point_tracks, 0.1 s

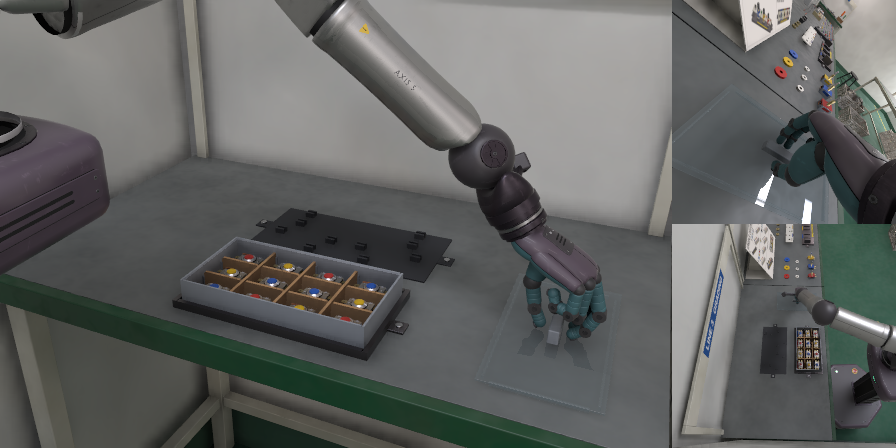R 278 124 844, -1 90 43, 91 19 -38, 26, tips 15 26 124, 24 67 125, 6 67 126, -10 40 66, -22 39 59. Camera 501, 0 -90 -43
0: (571.3, 235.9, 0.792)
1: (537.6, 316.8, 0.852)
2: (575.4, 325.7, 0.835)
3: (0.015, 0.026, 0.124)
4: (0.024, 0.067, 0.125)
5: (0.006, 0.067, 0.126)
6: (-0.010, 0.040, 0.066)
7: (-0.022, 0.039, 0.059)

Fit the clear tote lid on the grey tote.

0: (571.2, 235.9, 0.792)
1: (540.0, 317.3, 0.851)
2: (573.1, 325.1, 0.836)
3: (0.015, 0.030, 0.124)
4: (0.024, 0.064, 0.125)
5: (0.006, 0.061, 0.125)
7: (-0.021, 0.040, 0.059)
